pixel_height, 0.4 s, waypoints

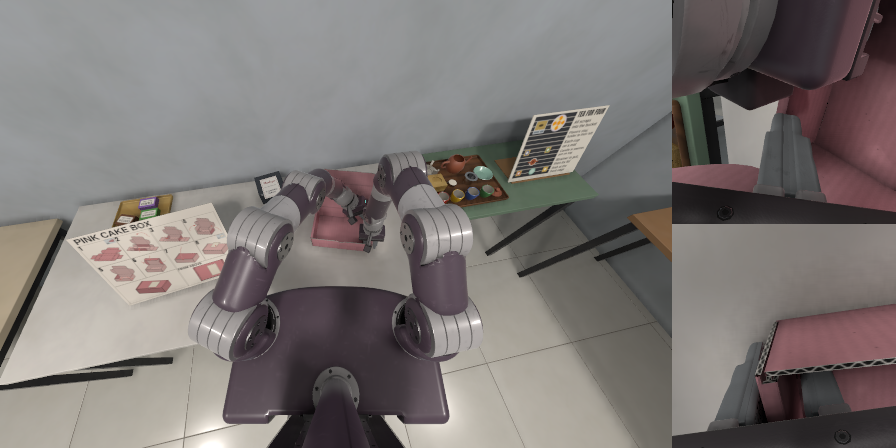R 142 850 396, 6 100 -4, -99 6 10, 27. L 139 788 483, 63 77 -7, -77 64 7, 0. Base. Head 0 60. Camera 868, 0 86 50, 100 0 0

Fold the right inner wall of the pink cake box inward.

R369243017500500500500 L368219069501500503500 B500500500
